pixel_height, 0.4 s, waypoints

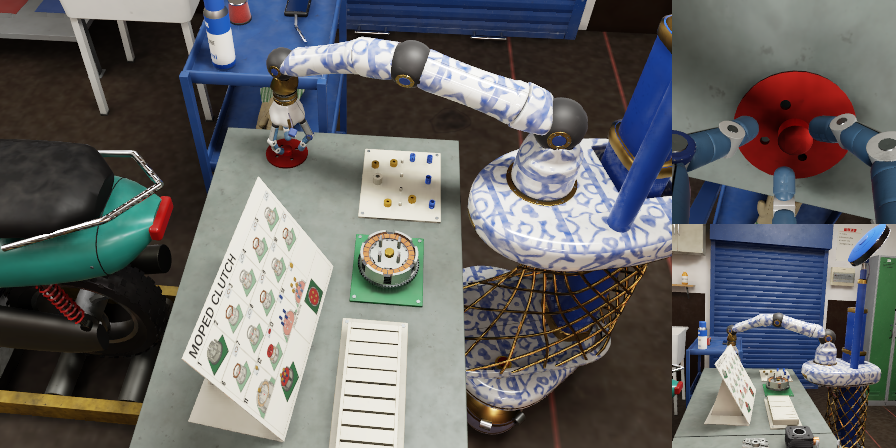R -136 1173 1272, 0 100 0, -95 0 31, 44, tips 0 -30 147, 26 15 147, -26 15 147. Base. Camera 1212, -1 76 65, 100 1 0

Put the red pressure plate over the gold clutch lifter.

R288148020500496500499t500501500i500500500m501499500 B500500500
